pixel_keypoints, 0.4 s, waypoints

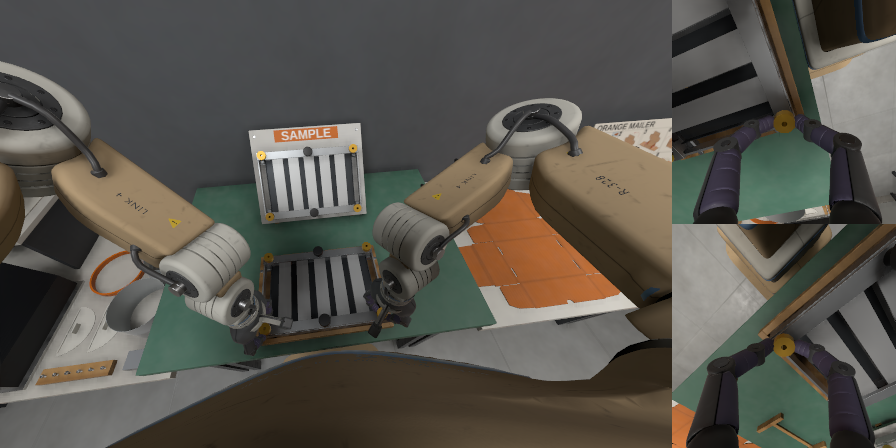R 111 210 531, 0 59 80, -81 -47 35, 19, tips 0 -18 145, 0 18 146. L -163 238 510, 0 58 81, -16 80 -58, 19, tips 0 19 145, 0 -17 146. Base. Camera 608, 0 -59 -81

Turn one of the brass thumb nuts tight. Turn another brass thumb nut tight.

R556606499552637503539625497t500498500i500501500 L411635499426664506430645493t500501500i500499500 B500500500
